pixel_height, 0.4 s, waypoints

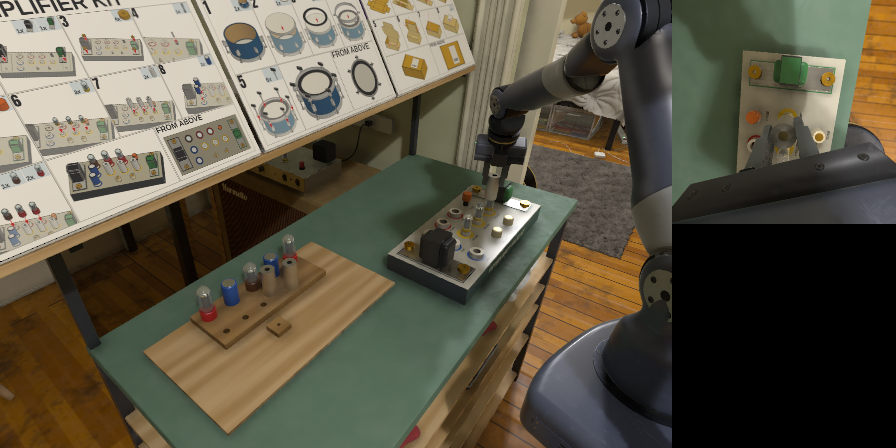R 388 501 978, 8 97 23, 95 0 -31, 29. Base. Camera 647, -1 54 84, 100 2 0

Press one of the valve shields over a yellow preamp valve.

R491188121500500500488
